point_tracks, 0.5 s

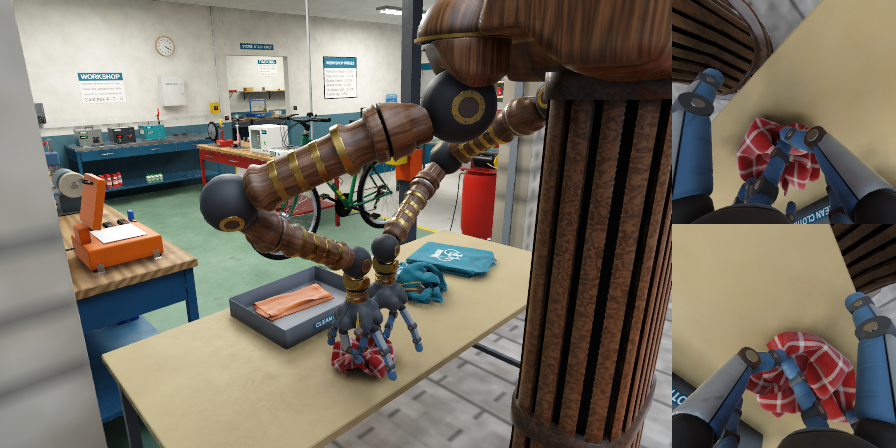R 148 339 1378, 2 96 29, -61 25 -75, 0, tips 0 -9 178, 116 0 177, 0 8 179, -116 0 177. L 65 364 1238, 5 95 31, -73 25 -64, 0, tips 0 5 178, 116 0 177, -10 -4 181, -115 0 177. Base. Camera 789, -3 -96 -29
0: (384.0, 298.2, 1.342)
1: (385.3, 332.4, 1.385)
2: (381.8, 335.2, 1.370)
3: (0.000, -0.009, 0.178)
4: (0.116, 0.000, 0.177)
5: (0.000, 0.008, 0.179)
6: (-0.116, 0.000, 0.177)
10: (357.2, 317.1, 1.201)
11: (356.1, 357.3, 1.232)
12: (361.2, 354.1, 1.244)
13: (0.000, 0.005, 0.178)
14: (0.116, 0.000, 0.177)
15: (-0.010, -0.004, 0.181)
16: (-0.115, 0.000, 0.177)
base: (0.000, 0.000, 0.000)

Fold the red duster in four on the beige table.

0: (386.6, 282.7, 1.338)
1: (388.5, 317.7, 1.379)
2: (384.3, 320.1, 1.366)
3: (0.000, 0.019, 0.157)
5: (0.000, -0.032, 0.144)
10: (355.8, 306.1, 1.201)
11: (354.9, 346.5, 1.232)
12: (359.9, 343.5, 1.245)
13: (0.000, -0.023, 0.156)
15: (0.000, 0.042, 0.143)
